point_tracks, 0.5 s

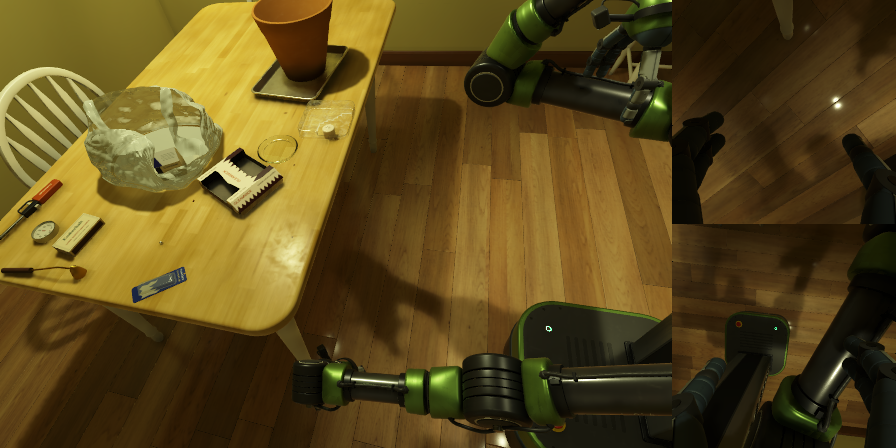R 461 -225 645, 3 63 78, 4 -78 63, 115, tips 0 -67 146, 12 65 147, -12 65 147. L 8 415 973, -1 58 82, 87 -40 29, 116, tips 0 67 146, 12 -66 147, -12 -66 147. Camera 1473, -13 -61 -78
0: (655.6, 13.0, 0.551)
1: (628.7, 112.7, 0.603)
2: (595.6, 67.3, 0.687)
3: (0.000, -0.067, 0.146)
4: (0.012, 0.065, 0.147)
5: (-0.012, 0.065, 0.147)
10: (339.1, 375.3, 0.875)
11: (361.1, 373.6, 0.993)
12: (314.6, 401.9, 0.953)
13: (0.000, 0.067, 0.146)
14: (0.012, -0.066, 0.147)
15: (-0.012, -0.066, 0.147)

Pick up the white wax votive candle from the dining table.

0: (586.9, 18.8, 0.609)
1: (565.5, 103.2, 0.636)
2: (549.6, 89.3, 0.714)
3: (0.000, -0.045, 0.145)
4: (0.012, 0.043, 0.146)
5: (-0.012, 0.043, 0.146)
10: (341.8, 364.2, 0.868)
11: (345.1, 356.0, 0.995)
12: (313.0, 375.9, 0.958)
13: (0.000, 0.046, 0.146)
14: (0.012, -0.045, 0.147)
15: (-0.012, -0.045, 0.147)
